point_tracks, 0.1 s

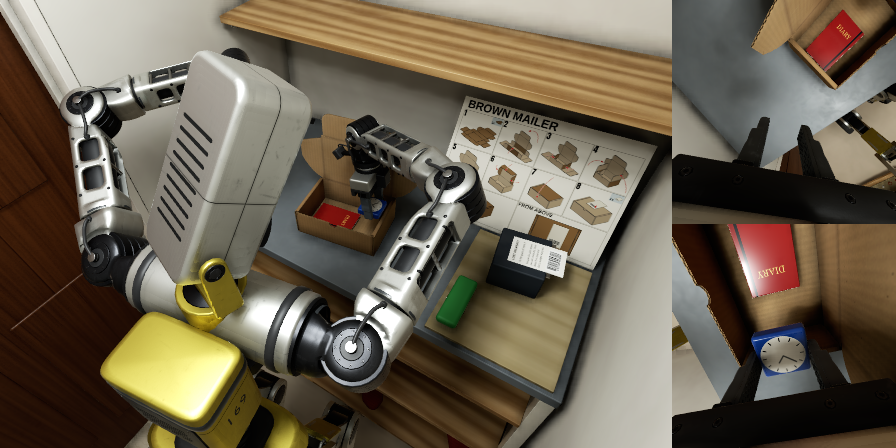R 93 -45 1037, 16 71 68, 45 -67 59, 55. L -174 -196 1018, 13 55 82, 8 82 -57, 36. Base. Camera 838, -5 -68 -73
0: (367.4, 165.5, 0.955)
1: (366.6, 214.9, 1.015)
2: (378.7, 195.1, 1.059)
10: (248.0, 102.2, 0.920)
11: (262.6, 149.9, 1.003)
12: (262.9, 133.5, 1.034)
base: (0.000, 0.000, 0.000)

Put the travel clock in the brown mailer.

0: (363.4, 178.0, 0.992)
1: (363.7, 223.6, 1.055)
2: (373.9, 206.7, 1.094)
